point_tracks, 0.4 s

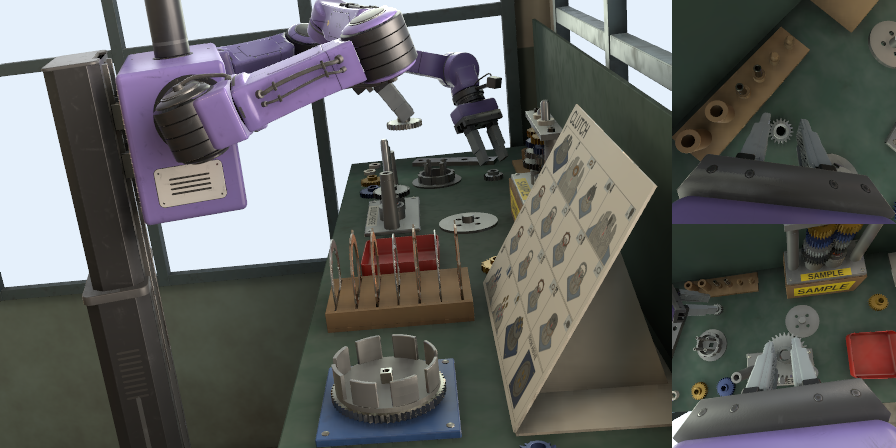R 126 -208 1598, 64 73 23, -1 30 -95, 23. L 335 -145 1854, 33 92 -21, -90 24 -37, 38. Base. Camera 1341, -13 -94 -30
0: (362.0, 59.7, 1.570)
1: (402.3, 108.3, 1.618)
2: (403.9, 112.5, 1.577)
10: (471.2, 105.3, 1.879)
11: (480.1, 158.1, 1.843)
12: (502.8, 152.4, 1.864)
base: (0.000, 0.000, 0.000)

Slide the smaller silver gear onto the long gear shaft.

0: (343.2, 66.1, 1.638)
1: (382.8, 114.0, 1.672)
2: (382.6, 116.1, 1.653)
10: (471.0, 105.2, 1.879)
11: (480.0, 158.0, 1.843)
12: (502.7, 152.3, 1.864)
